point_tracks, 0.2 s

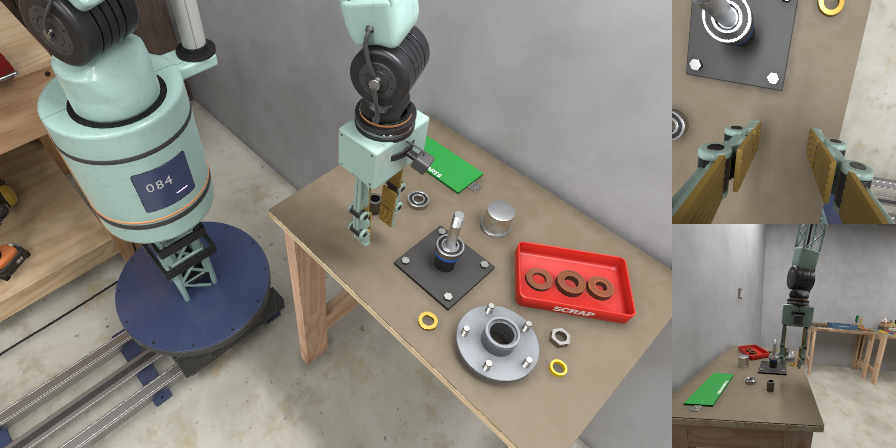R 73 -2 912, 0 62 78, -73 54 -43, 56. Base. Camera 805, 0 -63 -78
0: (378.4, 177.3, 0.818)
1: (387.9, 211.4, 0.928)
2: (359.9, 233.2, 0.895)
base: (0.000, 0.000, 0.000)

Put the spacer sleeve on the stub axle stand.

0: (378.9, 161.3, 0.842)
1: (388.1, 196.4, 0.952)
2: (360.9, 217.2, 0.919)
